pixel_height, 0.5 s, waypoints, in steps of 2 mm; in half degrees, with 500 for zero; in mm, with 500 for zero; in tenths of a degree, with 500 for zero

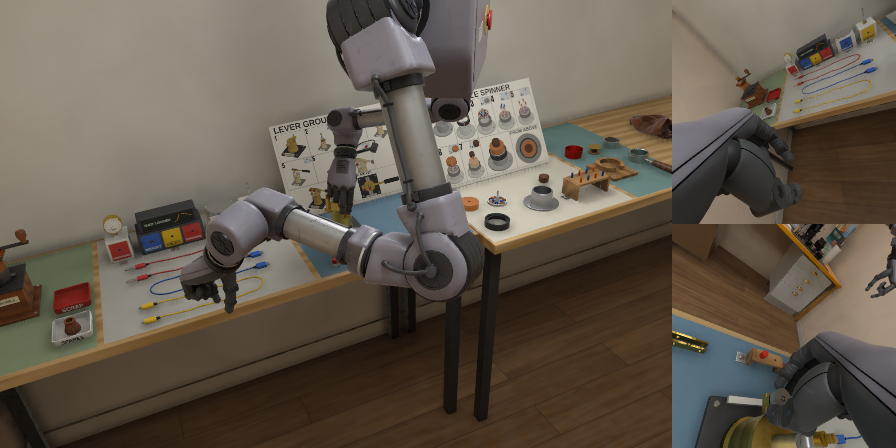R -32 782 1401, -13 99 1, -8 0 -100, 20, tips 17 29 125, 22 63 125, 5 64 126, -11 40 66, -27 37 60. L -263 639 820, -1 100 0, 79 0 -62, 14, tips 15 -26 124, 22 -66 126, 5 -44 74, -11 -40 66, -27 -38 59. Base. Camera 1669, -4 51 86, 100 8 0

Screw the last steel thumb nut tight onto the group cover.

R345207444499584500481t501526491i499491497m500490495r500500495l500500497 L219302515500500500501t500500500i500500500m500500499r500500499l500501500 B500500500
